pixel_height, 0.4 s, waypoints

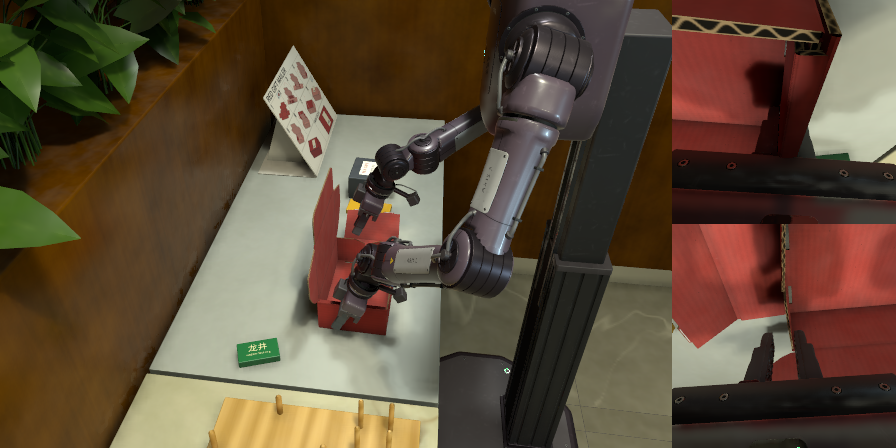R 42 914 1199, -36 93 6, -18 0 -98, 21. L -11 1003 961, -40 91 7, -17 0 -98, 9. Base. Camera 1027, -1 60 80, 100 2 0

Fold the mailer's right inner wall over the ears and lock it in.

R362204120499500497493 L337324011500500502497 B500500500
